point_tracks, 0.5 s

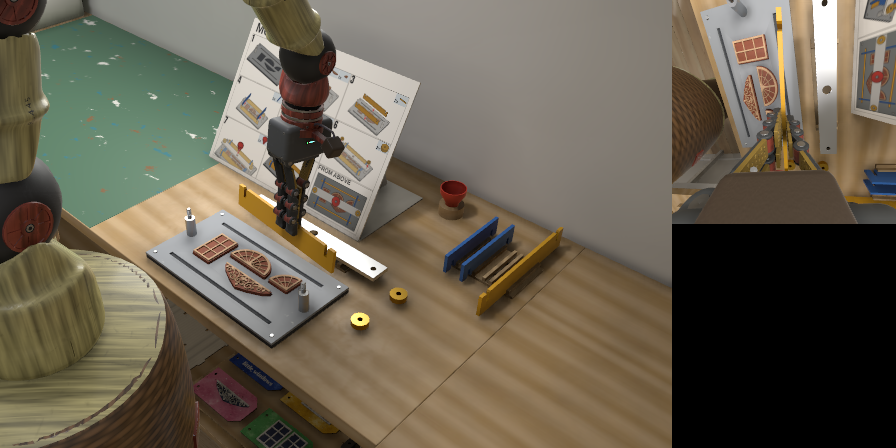R -73 -8 1212, -11 85 51, 74 -27 61, 5. Base. Camera 834, 1 -80 -60
0: (297.1, 152.1, 1.150)
1: (284.6, 220.1, 1.204)
2: (296.5, 216.1, 1.219)
base: (0.000, 0.000, 0.000)

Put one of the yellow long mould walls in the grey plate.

0: (288.0, 168.6, 1.205)
1: (274.5, 234.2, 1.253)
2: (282.9, 231.2, 1.267)
